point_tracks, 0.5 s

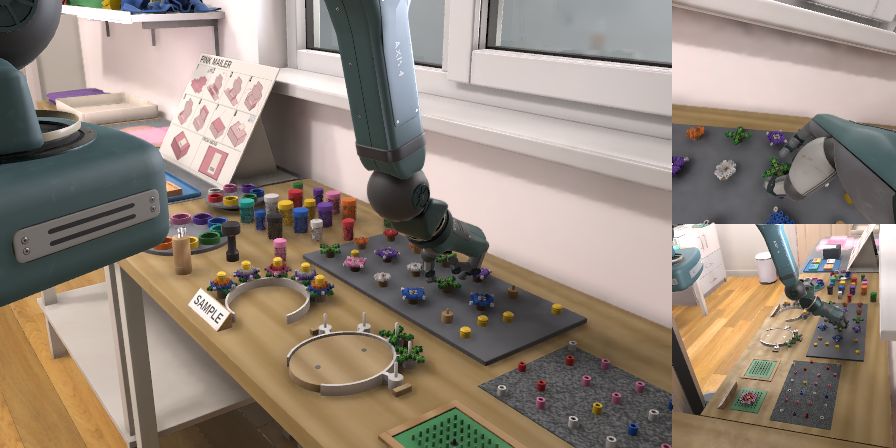R 167 75 1030, -9 65 75, 98 -7 17, 20, tips 15 22 125, 15 71 125, 6 43 74. Camera 1207, -1 -94 -34
0: (465.1, 220.6, 0.939)
1: (433.8, 274.0, 1.026)
2: (459.4, 271.9, 1.033)
3: (0.015, 0.022, 0.125)
4: (0.015, 0.071, 0.125)
5: (0.006, 0.043, 0.074)

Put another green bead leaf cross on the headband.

0: (464.9, 226.5, 0.941)
1: (434.9, 279.1, 1.029)
2: (458.5, 277.1, 1.035)
3: (0.015, 0.026, 0.124)
4: (0.015, 0.070, 0.125)
5: (0.006, 0.043, 0.073)
